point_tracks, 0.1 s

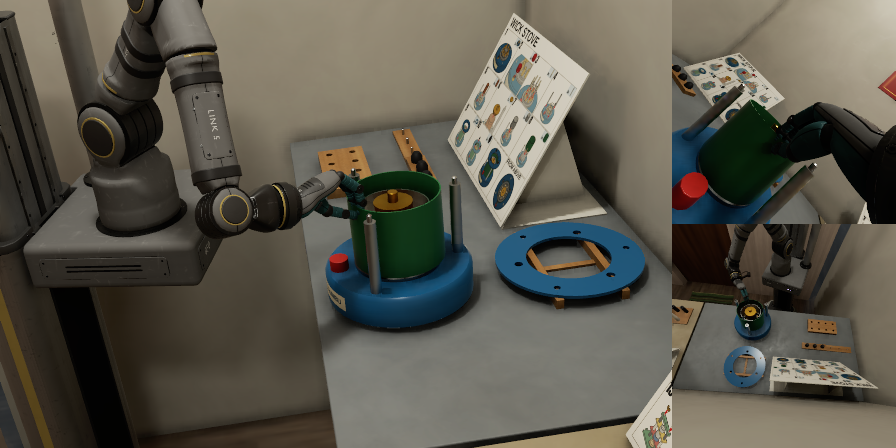R 26 -18 1253, 63 46 63, 57 -82 3, 0, tips 12 35 104, 20 47 105, 6 45 106. Base. Camera 734, -10 -88 -46
0: (298.9, 169.4, 1.178)
1: (348.7, 216.0, 1.253)
2: (356.5, 204.8, 1.253)
3: (0.012, 0.035, 0.104)
4: (0.020, 0.047, 0.105)
5: (0.006, 0.045, 0.106)
base: (0.000, 0.000, 0.000)

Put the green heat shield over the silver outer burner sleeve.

0: (299.0, 173.1, 1.181)
1: (348.8, 219.1, 1.256)
2: (356.6, 207.9, 1.256)
3: (0.015, 0.051, 0.098)
4: (0.018, 0.038, 0.101)
5: (0.004, 0.031, 0.097)
